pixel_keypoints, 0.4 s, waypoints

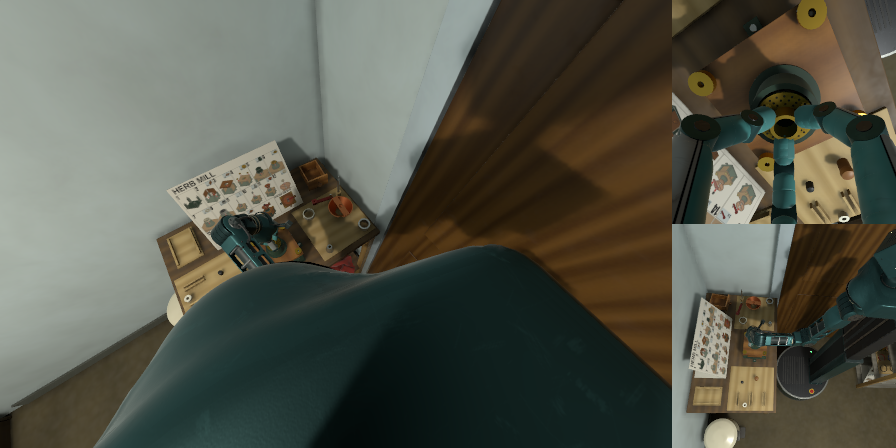R -231 65 808, 7 45 89, -43 82 -38, 19, tips 0 -17 151, 16 9 151, -15 9 151. Base. Camera 1702, 0 -45 -89

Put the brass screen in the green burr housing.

R426505504438522501435530507t500510495i484487490m514490491 B500500500
